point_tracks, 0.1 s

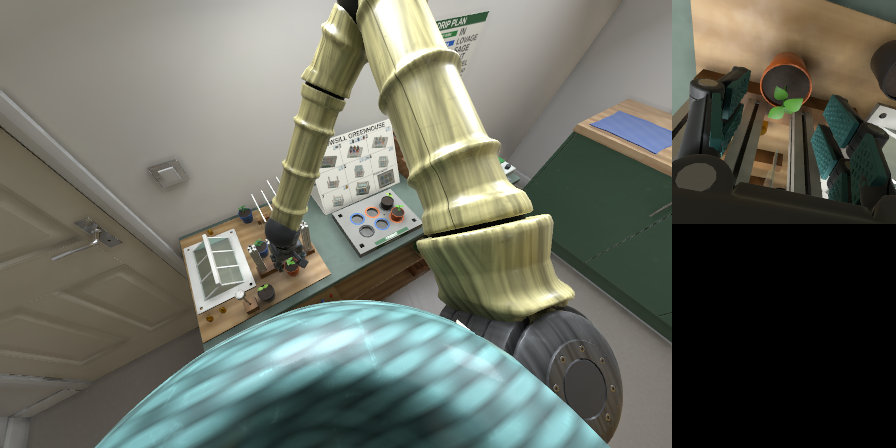R -157 119 796, -10 45 89, -88 38 -29, 68. Base. Head -25 53. Camera 1666, 0 -60 -80
0: (285.5, 245.3, 0.690)
1: (300.5, 252.8, 0.809)
2: (276.3, 263.8, 0.783)
base: (0.000, 0.000, 0.000)
head: (-0.436, 0.926)

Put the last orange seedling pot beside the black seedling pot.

0: (287.2, 250.5, 0.714)
1: (301.5, 256.7, 0.834)
2: (278.1, 267.6, 0.808)
head: (-0.433, 0.925)
